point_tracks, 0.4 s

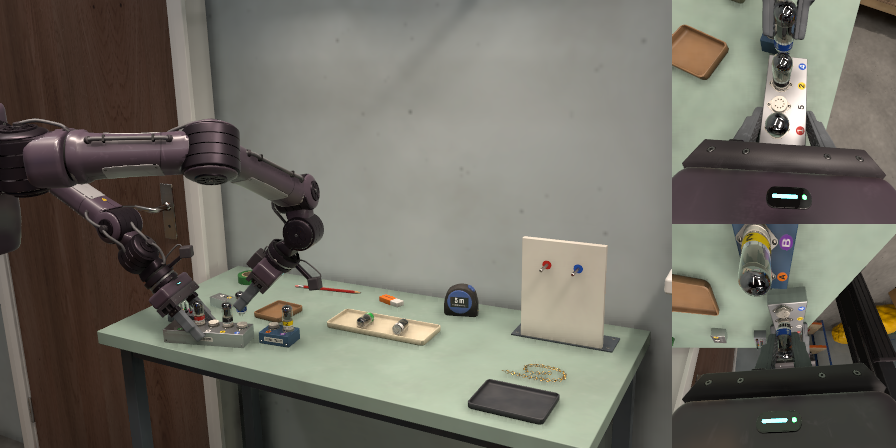R -191 160 1606, -61 70 37, -26 26 -93, 20. L -274 218 1637, 66 75 2, -26 26 -93, 60. Camera 1489, -5 -96 -26
0: (276.2, 260.8, 1.562)
1: (245.7, 297.1, 1.625)
2: (238.5, 304.1, 1.587)
10: (165.8, 284.5, 1.634)
11: (196.0, 334.7, 1.600)
12: (211.8, 320.1, 1.674)

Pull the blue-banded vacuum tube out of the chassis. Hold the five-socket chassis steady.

0: (276.3, 253.4, 1.558)
1: (243.8, 291.7, 1.612)
2: (240.2, 295.1, 1.593)
10: (166.2, 284.6, 1.634)
11: (193.9, 337.0, 1.591)
12: (213.6, 318.8, 1.684)
